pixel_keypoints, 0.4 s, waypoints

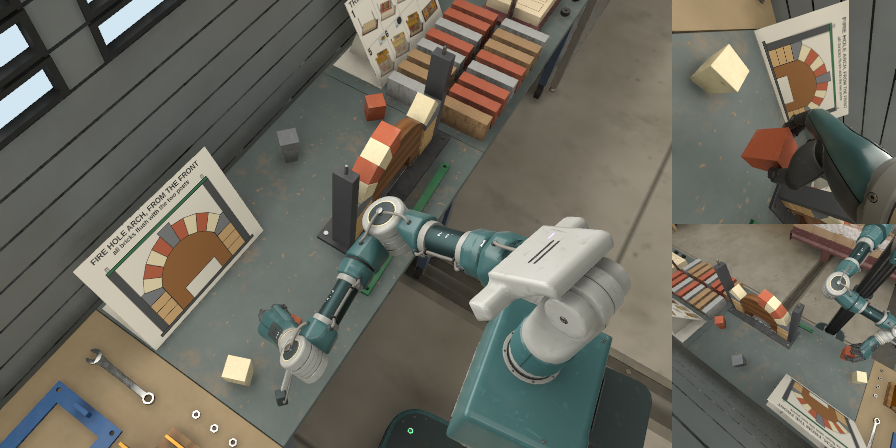R -113 230 1296, 24 -2 97, -90 -38 22, 50, tips 15 14 125, 23 79 126, 6 79 125, -10 41 57, -22 41 51. Base. Camera 1369, 1 -51 -86

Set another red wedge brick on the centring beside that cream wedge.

R430588477460591480439576478t502539489i498479496m499479494r499500500l500500500 B500500500
